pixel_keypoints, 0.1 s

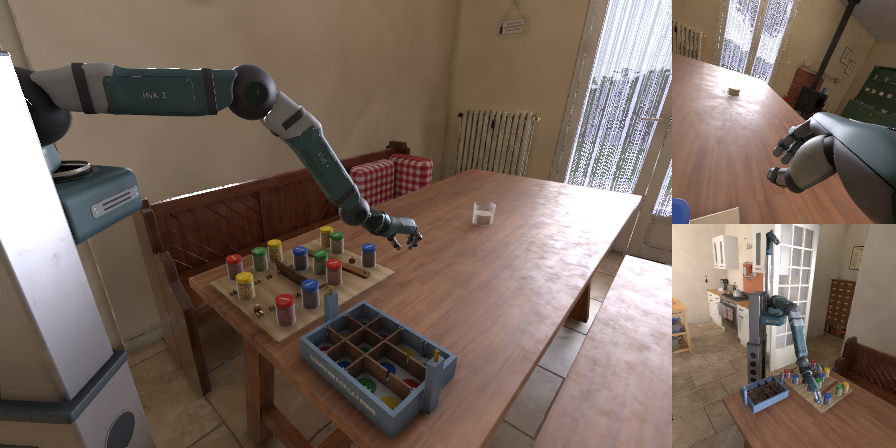R 198 61 992, 23 65 72, 96 -27 -5, 16, tips 15 31 124, 24 62 125, 6 62 126. Base. Camera 1303, -2 -92 -39

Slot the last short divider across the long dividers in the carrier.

R563489498558532499573526499t500500500i500500500m500500500 B472499531
